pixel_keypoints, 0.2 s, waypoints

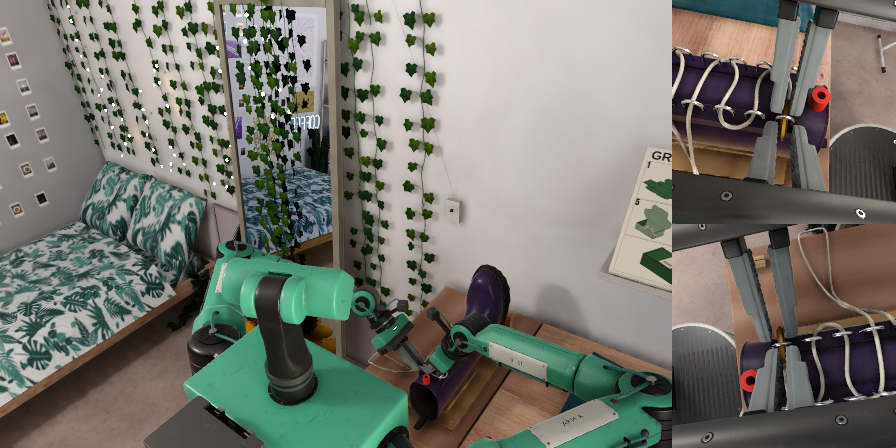R 237 363 1299, -32 58 75, 64 -45 62, 6. L 208 360 1323, 64 77 -9, -64 45 -63, 13. Base. Camera 1903, -10 -86 -51

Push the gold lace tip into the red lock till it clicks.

R615684500590716502593708498 L549652500577710503582702497 B500500500
